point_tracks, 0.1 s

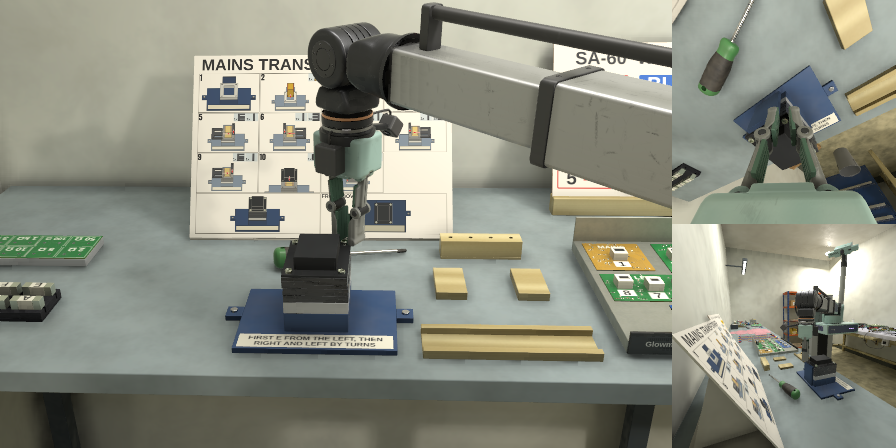R 16 8 955, 1 91 41, 80 24 -55, 13. Base. Camera 505, -2 -91 -41
0: (346.5, 141.4, 0.905)
1: (337.2, 226.2, 0.964)
2: (357.3, 232.3, 0.946)
base: (0.000, 0.000, 0.000)

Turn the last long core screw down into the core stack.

0: (342.6, 141.0, 0.907)
1: (335.8, 228.8, 0.957)
2: (351.1, 228.8, 0.956)
